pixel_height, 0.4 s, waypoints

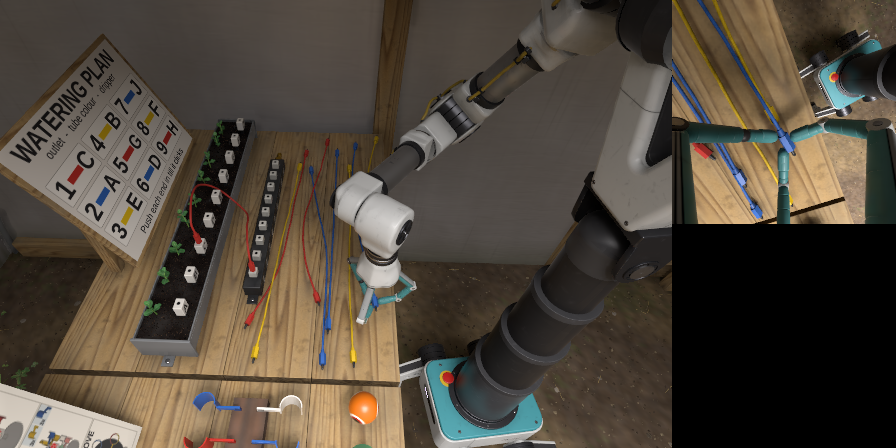R 84 783 432, 0 100 0, 58 0 -82, 19, tips 0 -16 166, 14 7 165, -14 7 166. Base. Camera 786, 0 76 66, 100 -1 0

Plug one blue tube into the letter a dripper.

R371305014500500500484t500502499i496499499m504499499 B500500500
